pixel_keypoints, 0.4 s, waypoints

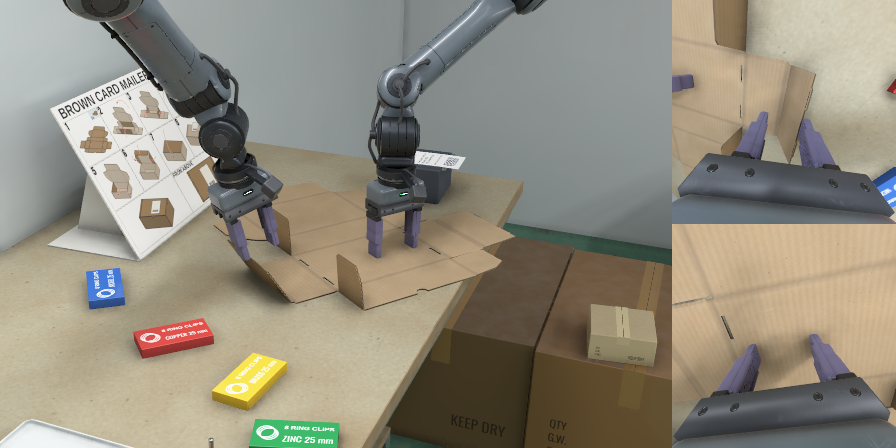R 104 37 1661, -1 91 40, -84 21 -50, 70. L -129 32 1495, 20 84 51, -82 43 -38, 45. Base. Camera 1517, 1 -92 -40

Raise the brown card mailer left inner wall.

R559444501576527502534544500 L457396529443503517473492521 B500500500
